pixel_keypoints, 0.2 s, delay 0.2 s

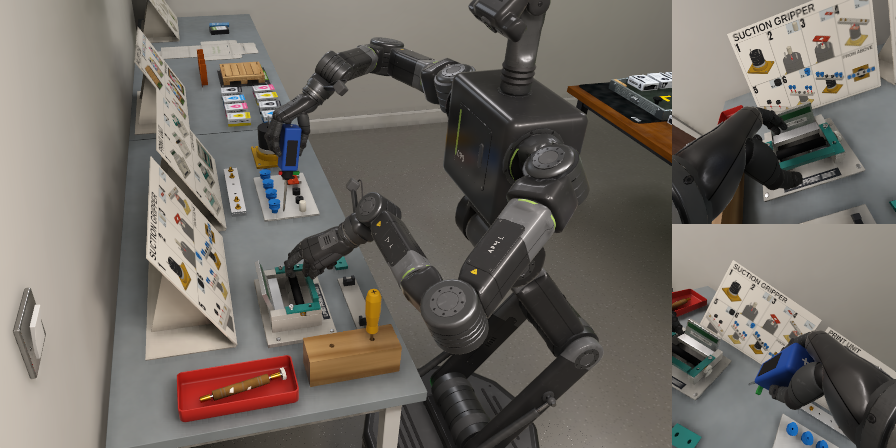R -117 -179 1492, -11 93 35, -93 3 -37, 36, tips 16 20 124, 24 71 125, 7 71 125, -10 43 56, -22 42 51. L -55 95 1357, -19 60 78, 94 -10 31, 72, tips 15 -4 124, 23 -91 126, 6 -91 125, -10 -40 66, -21 -39 59. Base. Camera 964, 2 -83 -55

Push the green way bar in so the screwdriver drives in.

R457342430463418437446419442t503539485i497479494m499481492r500499500l501500500 L496533449500553466457566460t500501500i500499500m500498500r500500500l501500500
